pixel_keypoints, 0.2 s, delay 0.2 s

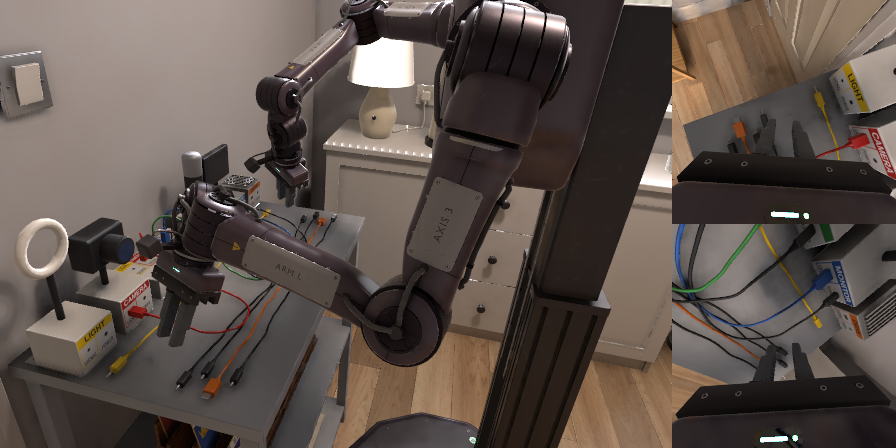R -123 -64 1154, -9 66 75, -64 -61 47, 23. L -256 170 730, -31 94 12, -77 -32 56, 23. Base. Camera 567, 5 -89 -45

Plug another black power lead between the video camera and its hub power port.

R454422530469467544454458537 L357567494331675478352687490 B500500500
